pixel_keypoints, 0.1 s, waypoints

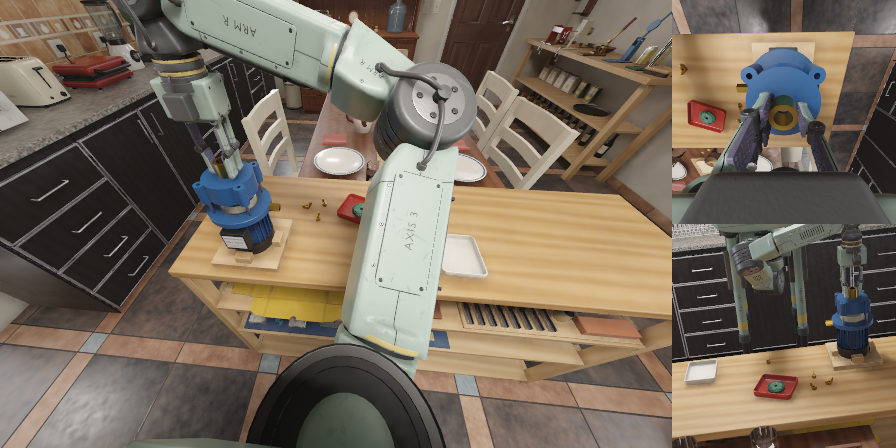R -222 -117 438, 0 68 73, -99 -8 8, 32. Base. Head 5 47. Camera 490, 0 -68 -73

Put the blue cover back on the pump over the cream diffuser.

R368338564397428553388428546 B500500500 E502499
